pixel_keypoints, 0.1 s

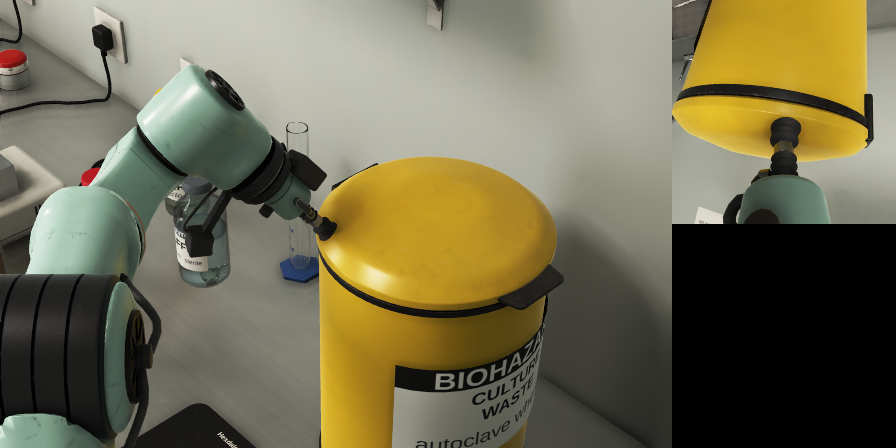R -5 10 1137, 63 54 56, -50 -27 82, 0. Camera 1053, 0 -80 -60

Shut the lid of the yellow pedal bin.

R416412501509525485480501515
